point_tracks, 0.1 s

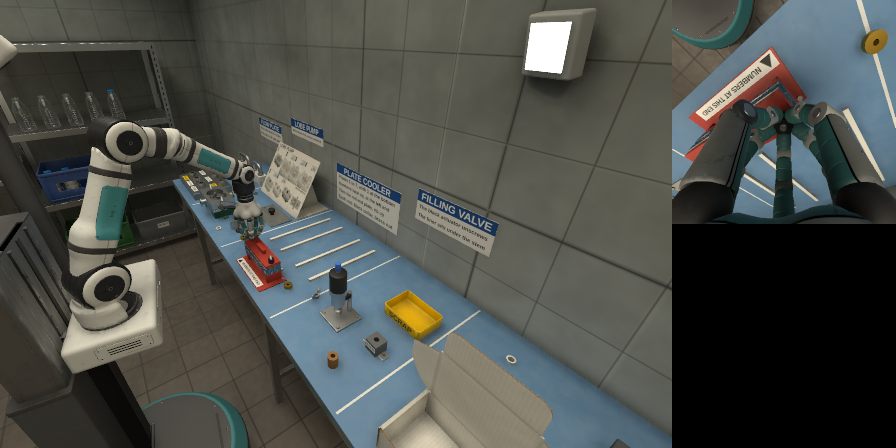R -330 39 1254, 0 86 51, 82 -30 50, 15, tips 0 -15 145, 14 -4 146, 9 12 146, -9 12 146, -15 -5 146. Base. Camera 786, 0 -86 -51
0: (246.1, 205.8, 1.193)
1: (246.2, 234.4, 1.246)
2: (254.6, 231.7, 1.263)
3: (0.000, -0.015, 0.145)
4: (0.014, -0.004, 0.146)
5: (0.009, 0.012, 0.146)
6: (-0.009, 0.012, 0.146)
7: (-0.015, -0.005, 0.146)
base: (0.000, 0.000, 0.000)

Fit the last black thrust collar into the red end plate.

0: (246.6, 208.1, 1.198)
1: (248.5, 236.0, 1.255)
2: (253.3, 234.4, 1.265)
3: (0.000, -0.003, 0.138)
4: (-0.004, -0.001, 0.134)
5: (-0.006, -0.002, 0.133)
6: (0.003, -0.004, 0.133)
7: (0.002, 0.005, 0.133)
